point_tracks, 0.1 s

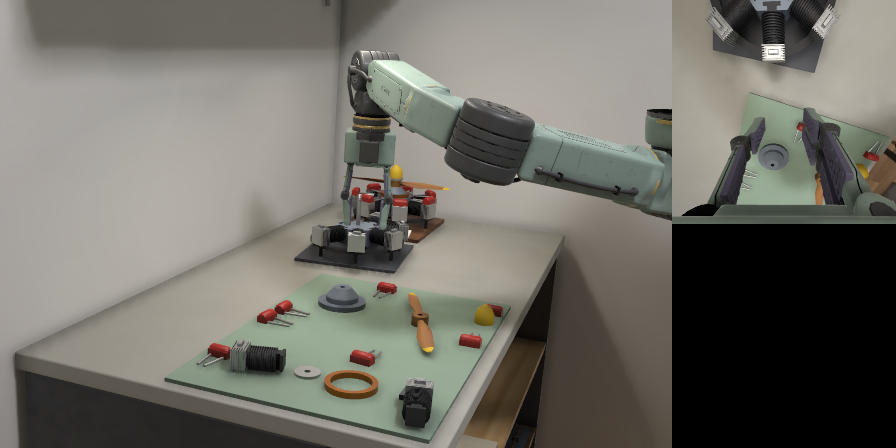R 51 -15 1408, -6 97 25, 100 7 -6, 48. Base. Camera 442, 5 -97 -24
0: (369.0, 145.6, 1.378)
1: (344.8, 213.1, 1.410)
2: (384.1, 215.9, 1.406)
base: (0.000, 0.000, 0.000)

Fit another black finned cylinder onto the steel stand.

0: (373.1, 153.2, 1.320)
1: (348.6, 223.7, 1.352)
2: (389.6, 226.4, 1.347)
